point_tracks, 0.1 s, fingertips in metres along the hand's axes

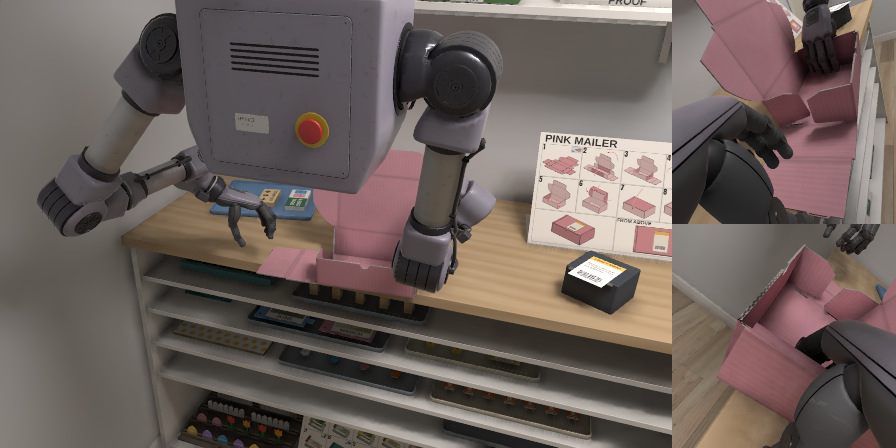R 195 126 1368, -1 92 40, -96 -12 25, 69, tips 15 5 125, 24 89 126, 5 88 124, -15 89 121, -37 90 109. L -192 32 1404, 22 92 32, -92 30 -24, 52, tips 15 -13 124, 24 -80 125, 5 -81 125, -14 -81 121, -35 -81 110. Base. Camera 1593, 1 -90 -44
0: (422.2, 230.2, 1.321)
1: (437.9, 279.9, 1.357)
2: (399.9, 274.6, 1.379)
3 thumb: (0.015, 0.005, 0.125)
4 index: (0.024, 0.089, 0.126)
5 middle: (0.005, 0.088, 0.124)
6 ring: (-0.015, 0.089, 0.121)
7 little: (-0.037, 0.090, 0.109)
10: (241.1, 188.9, 1.366)
11: (240.1, 240.9, 1.395)
12: (269.0, 231.6, 1.413)
13 thumb: (0.015, -0.013, 0.124)
14 index: (0.024, -0.080, 0.125)
15 middle: (0.005, -0.081, 0.125)
16 ring: (-0.014, -0.081, 0.121)
17 little: (-0.035, -0.081, 0.110)
base: (0.000, 0.000, 0.000)

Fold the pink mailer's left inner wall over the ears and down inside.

0: (420.6, 233.8, 1.326)
1: (438.4, 283.2, 1.359)
2: (399.6, 278.7, 1.384)
4 index: (0.024, 0.089, 0.125)
5 middle: (0.005, 0.091, 0.127)
10: (236.3, 199.0, 1.326)
11: (230.5, 248.8, 1.373)
12: (260.9, 242.1, 1.386)
13 thumb: (0.016, -0.014, 0.124)
14 index: (0.024, -0.081, 0.125)
17 little: (-0.035, -0.080, 0.110)
